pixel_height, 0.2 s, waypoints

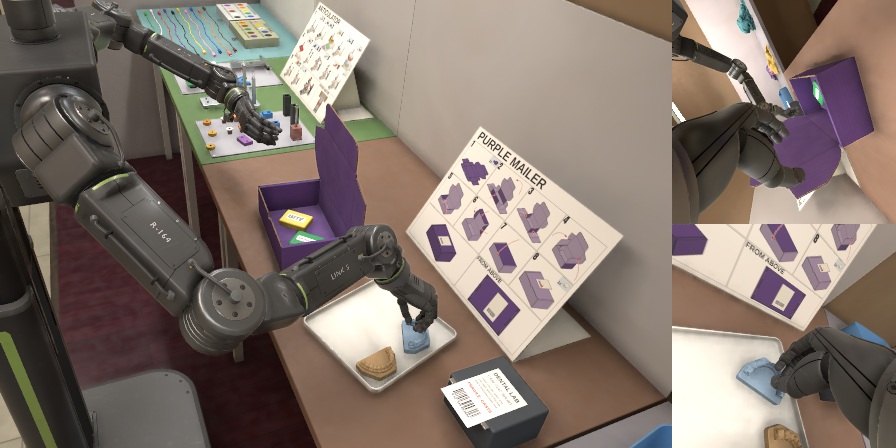R 188 747 730, 0 100 0, 100 0 -4, 6, tips 13 32 104, 17 51 105, 4 49 105, -11 44 102, -24 48 92. L -111 637 1216, 93 35 -13, 14 0 99, 44, tips 13 -11 105, 18 -67 105, 3 -68 106, -11 -69 103, -23 -69 92. Base. Camera 807, 4 59 80, 100 -6 0

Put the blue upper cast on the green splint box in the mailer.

R412317059500500500494t500503500i500495500m500495500r500499500l501496500 L274134170500500500501t500500500m500500500r500500500l500500500 B500500500
